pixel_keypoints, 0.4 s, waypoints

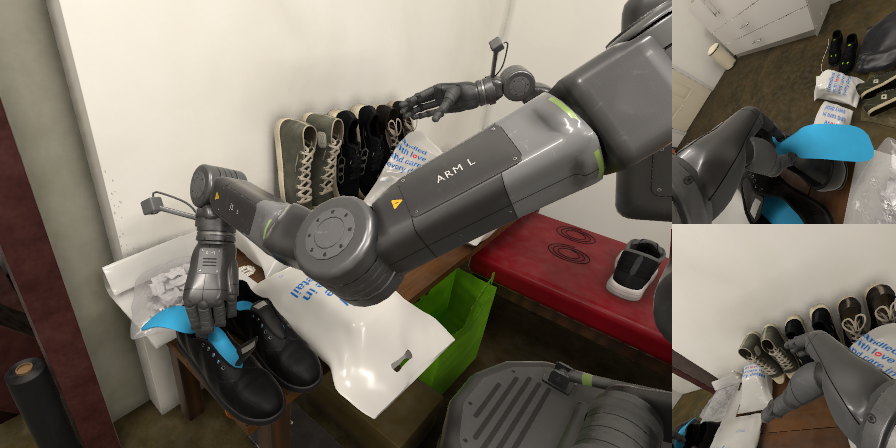R 197 -265 962, -80 57 -18, -49 -44 75, 96, tips 15 -12 123, 21 106 124, 4 106 125, -13 107 122, -28 104 102. L -211 164 660, -9 85 53, -6 -53 84, 3, tips 16 -34 125, 15 -61 126, 7 -43 74, -10 -40 65, -22 -40 57. Camera 558, 5 -87 -49

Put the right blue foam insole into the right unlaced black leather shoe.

R620292500599340500567323500 L363548493373620511366654476t501517499i500479498m500500501r500500501l500500502
